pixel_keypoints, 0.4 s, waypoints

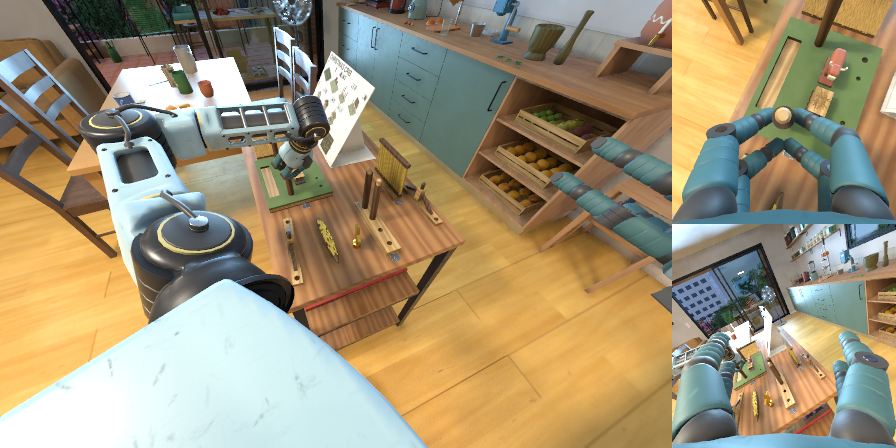R 291 -38 232, -9 -72 69, 92 20 33, 112, tips 19 -66 131, 19 66 131, -19 66 131, -19 -66 131. L -137 -158 673, -39 27 88, 71 -53 47, 14, tips 18 15 131, 19 -15 131, -19 -6 128, -19 7 128. Base. Head 49 50. Camera 540, 0 -64 -77

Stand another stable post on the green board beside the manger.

R906608500750414499817465499 L462384501459414507446424495t500509500i500492500m500487502r500513502 B500500500
